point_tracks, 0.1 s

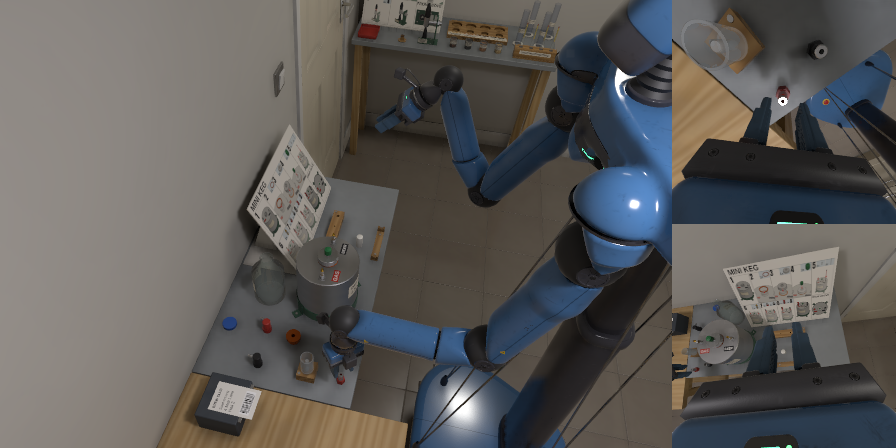R 129 -281 1492, -71 38 59, 18 -71 68, 24. L 16 380 1403, -2 68 73, 89 -31 32, 35. Base. Camera 1355, 2 -68 -73
0: (415.2, 100.5, 1.421)
1: (380.0, 127.3, 1.477)
2: (381.9, 118.3, 1.507)
10: (342.5, 343.6, 1.316)
11: (350.2, 363.1, 1.412)
12: (331.8, 371.3, 1.395)
base: (0.000, 0.000, 0.000)

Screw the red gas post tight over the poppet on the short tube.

0: (415.2, 100.5, 1.421)
1: (380.0, 127.3, 1.477)
2: (381.9, 118.3, 1.506)
10: (342.0, 346.0, 1.325)
11: (349.7, 365.1, 1.422)
12: (331.3, 373.4, 1.404)
